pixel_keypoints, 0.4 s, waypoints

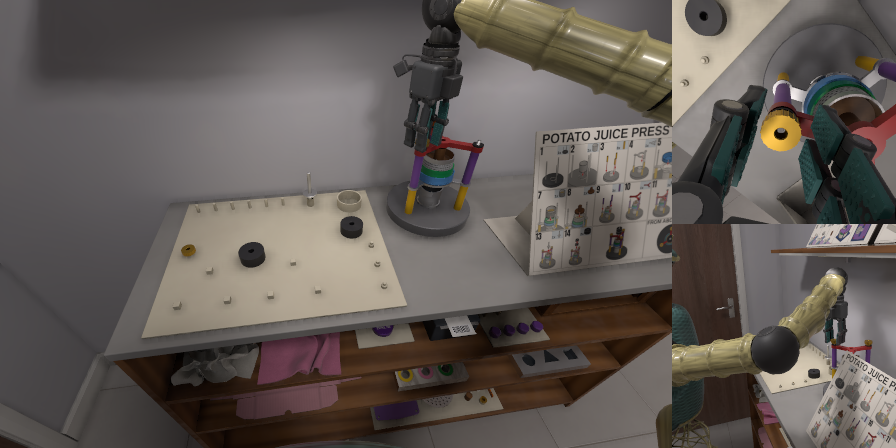R 186 -185 652, 0 76 65, 79 -40 47, 39. Base. Head -3 41. Camera 526, 0 -75 -66

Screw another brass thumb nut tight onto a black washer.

R598278498581372507592366491 B500500500
